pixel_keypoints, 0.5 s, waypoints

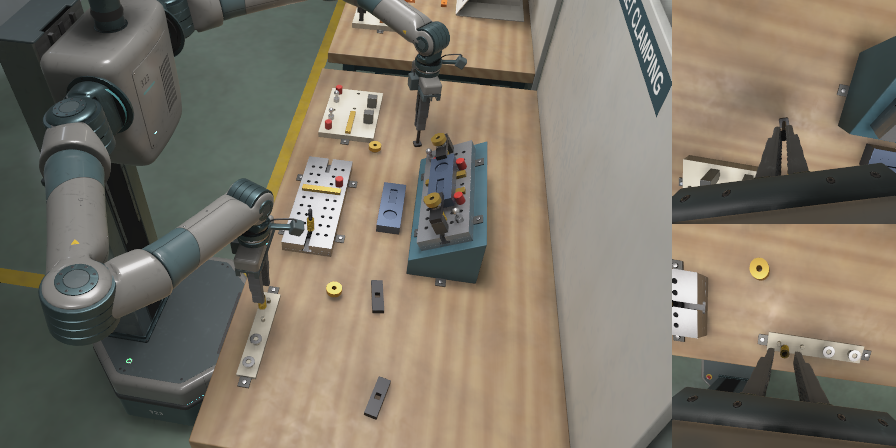R -159 138 1276, -1 69 72, -17 71 -68, 35. L 234 -278 1673, -1 69 72, 16 71 -68, 9. Base. Camera 1936, 1 -69 -72

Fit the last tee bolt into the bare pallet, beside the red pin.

R420540500 L567284474564343477562337474 B500500500
